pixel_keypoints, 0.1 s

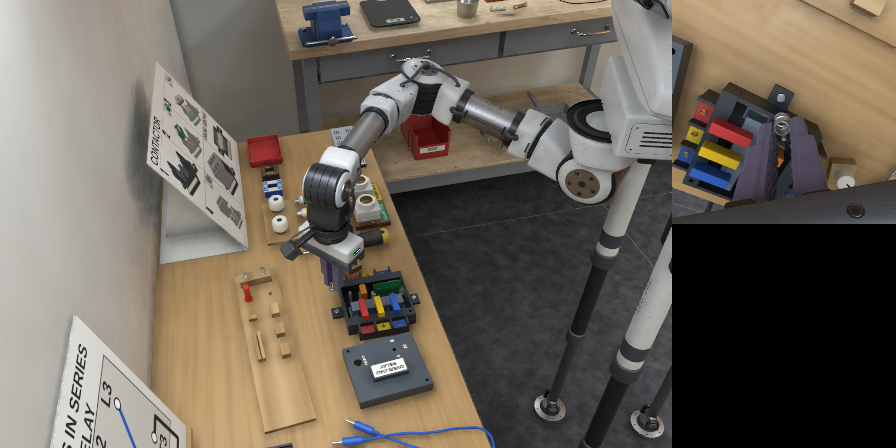R -4 104 1133, 5 74 67, -78 -39 48, 11. Base. Camera 926, -6 -74 -67

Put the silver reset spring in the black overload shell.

R503504508509582506502569508 B500500500
